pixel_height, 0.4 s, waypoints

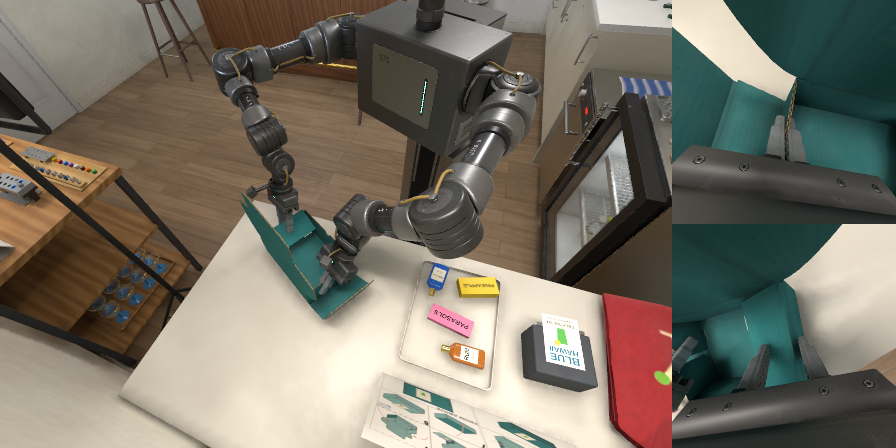R -220 769 575, -7 94 -33, -60 23 76, 41. L -105 809 376, -49 78 -38, -61 0 79, 2. Base. Camera 852, -7 80 59, 100 8 0

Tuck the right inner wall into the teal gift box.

R286232051520501516499 L322290027499500501498 B500500500
